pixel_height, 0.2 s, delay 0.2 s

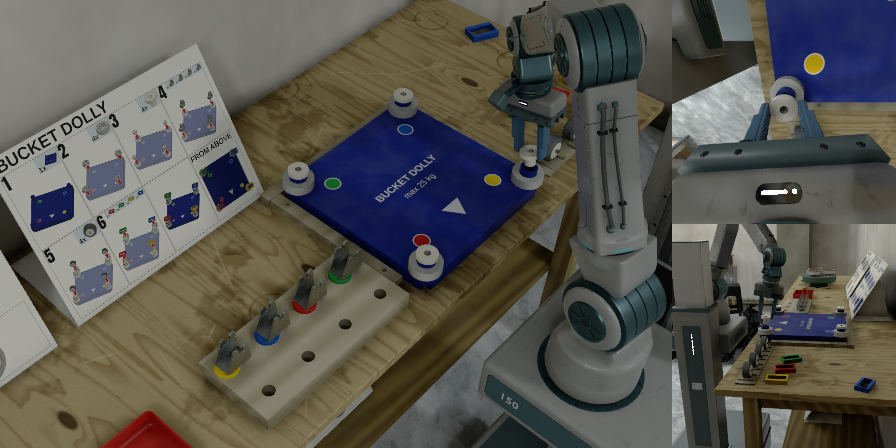R 356 1091 1239, 12 99 -12, -73 17 66, 37. Base. Camera 1200, 1 72 69, 100 -1 0

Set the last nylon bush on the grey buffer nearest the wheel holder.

R528151098500500500486 B500500500
